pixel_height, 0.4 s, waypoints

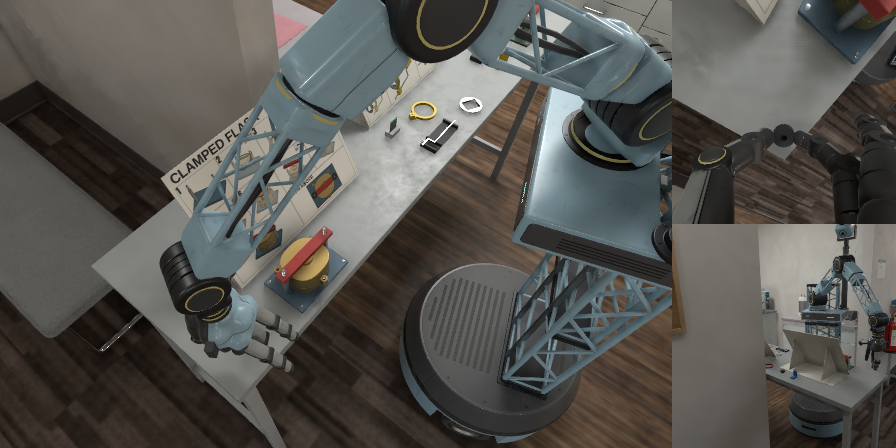R -184 861 308, 4 100 0, 99 -4 -10, 23, tips 0 -25 175, 30 100 175, 0 22 177, -30 99 175. Base. Camera 924, 0 83 56, 100 0 0

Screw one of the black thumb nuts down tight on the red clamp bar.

R264287130500492499485t500508497i500499500m500488496r500500500 B500500500
